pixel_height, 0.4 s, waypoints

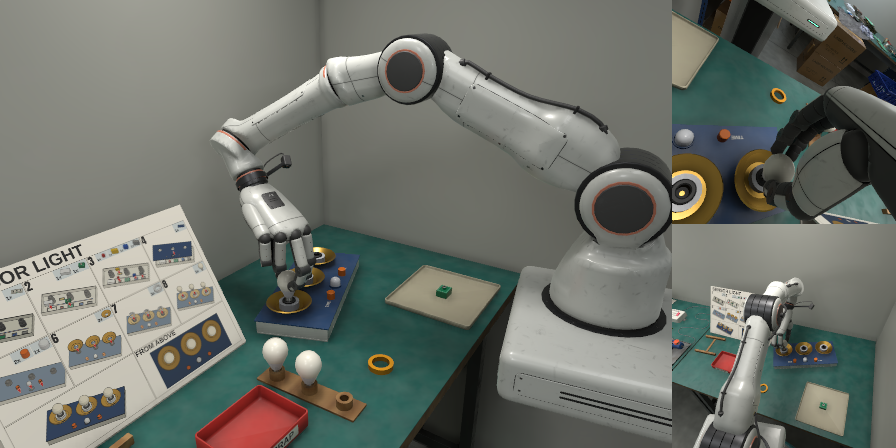R -103 485 921, 0 100 -1, 66 0 -75, 35, tips 21 37 176, 34 91 178, 8 95 178, -14 57 89, -30 57 80. Base. Camera 594, 0 37 93, 100 1 0

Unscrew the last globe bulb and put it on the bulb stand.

R287275108501408500485t501516496i499492498m500491497r500501493l500501495 B500500500
